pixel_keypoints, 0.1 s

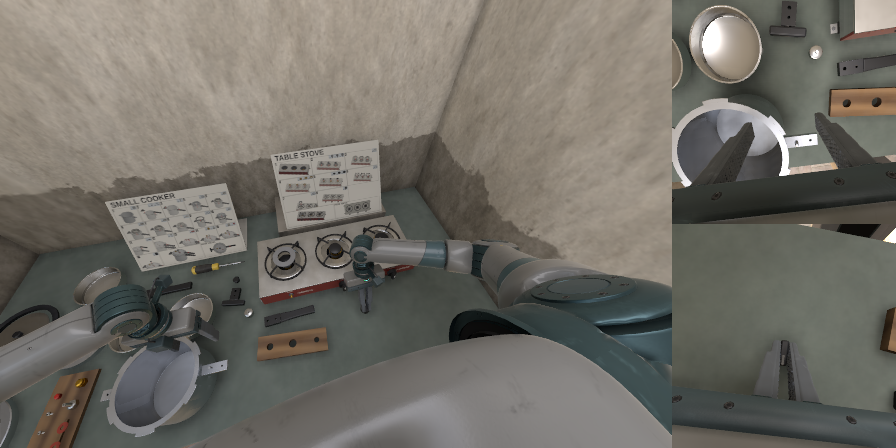R 109 300 812, 11 86 49, -96 21 -16, 11. L -377 313 601, 0 62 79, 97 -20 15, 90. Base. Camera 852, 0 -62 -78

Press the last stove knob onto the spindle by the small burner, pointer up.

R527581468532617472526619474 L334655500 B500500500
